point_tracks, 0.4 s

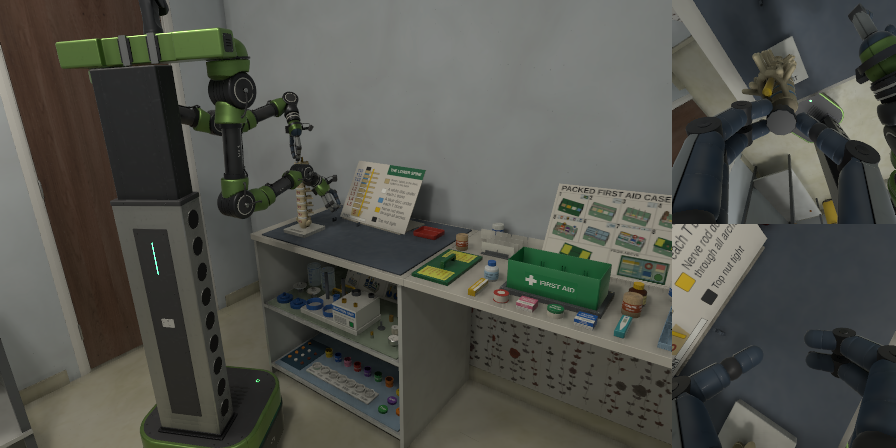R 14 -73 1934, 63 73 26, -15 44 -88, 36, tips 0 -27 129, 12 26 130, -12 27 131. L -171 -303 1997, 7 95 31, 30 28 -91, 22, tips 0 19 144, 12 -20 146, -12 -20 146. Base. Camera 1507, -6 -95 -32
0: (320.3, 184.9, 1.904)
1: (339.2, 203.4, 1.959)
2: (337.3, 208.7, 1.909)
3: (0.000, -0.027, 0.129)
4: (0.012, 0.026, 0.130)
5: (-0.012, 0.027, 0.131)
10: (293.9, 127.1, 1.959)
11: (297.5, 155.2, 1.978)
12: (295.4, 153.9, 2.016)
13: (0.000, 0.019, 0.144)
14: (0.012, -0.020, 0.146)
15: (-0.012, -0.020, 0.146)
base: (0.000, 0.000, 0.000)

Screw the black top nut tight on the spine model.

0: (320.4, 185.0, 1.904)
1: (339.2, 203.4, 1.959)
2: (337.3, 208.7, 1.909)
10: (294.5, 127.0, 1.960)
11: (301.1, 154.7, 1.986)
12: (292.7, 154.2, 2.011)
13: (0.000, 0.022, 0.145)
14: (0.012, -0.022, 0.146)
15: (-0.012, -0.022, 0.146)
